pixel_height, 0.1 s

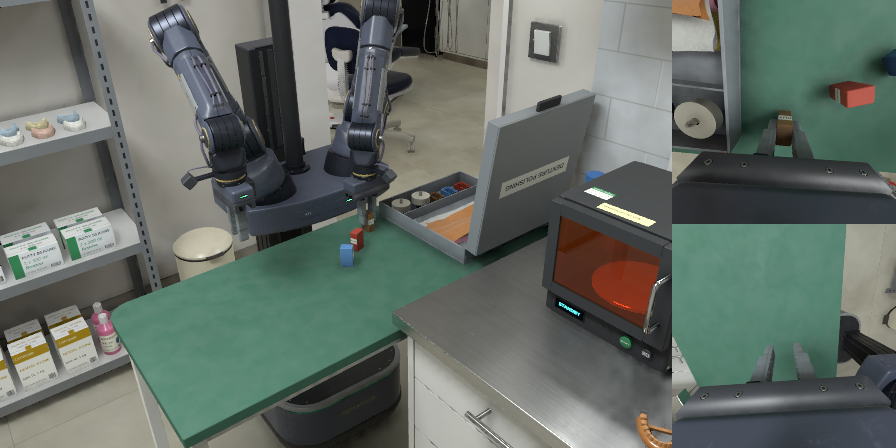R -249 645 1162, 0 100 0, -54 0 84, 27. L 33 767 1420, 0 100 0, -81 0 -59, 19. Base. Camera 804, -3 48 88, 100 6 0

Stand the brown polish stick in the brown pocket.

R239231160 L366215042500500500492
